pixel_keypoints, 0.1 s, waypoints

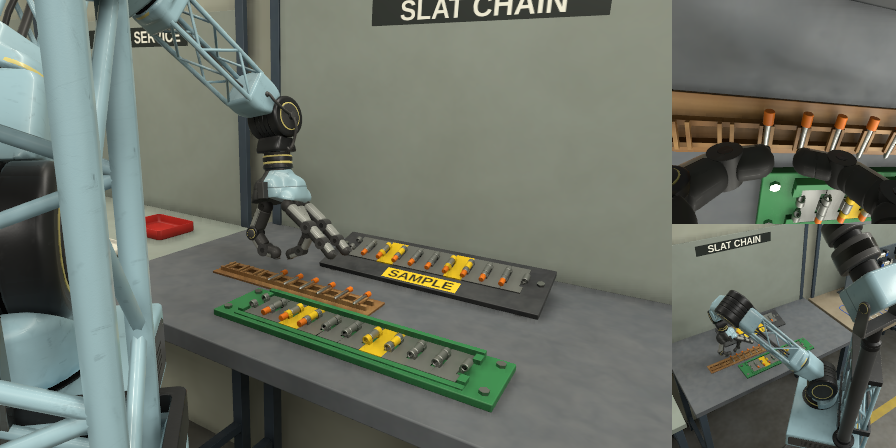R -106 67 1029, 6 100 5, 88 -3 -47, 14, tips 0 -20 158, 30 124 157, 0 17 160, -30 125 157. Camera 394, 2 -96 -26

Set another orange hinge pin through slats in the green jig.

R445468523441555523454555521t500500501i500499501m500499500r500500500
